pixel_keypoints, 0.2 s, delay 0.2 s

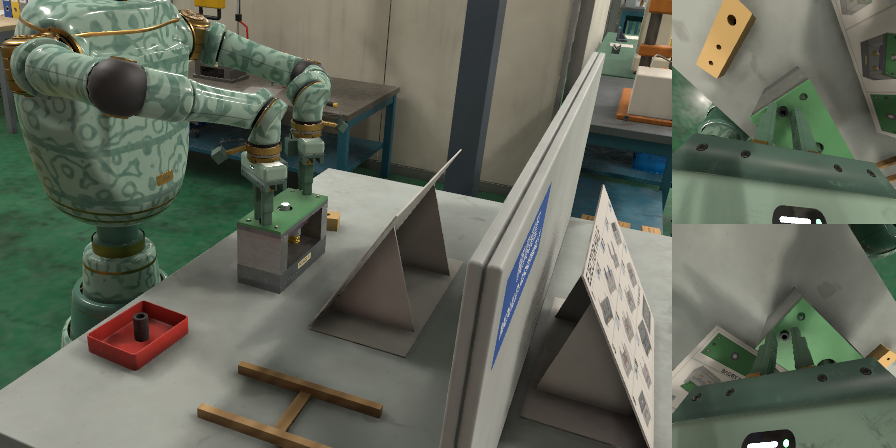R -144 -15 1315, -5 91 41, -51 -37 77, 21. L -69 -82 1474, -5 91 41, 32 40 -86, 22. Base. Camera 687, 5 -91 -41

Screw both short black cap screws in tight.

R427401501437489512416486489 L470366500477446509460442491 B500500500
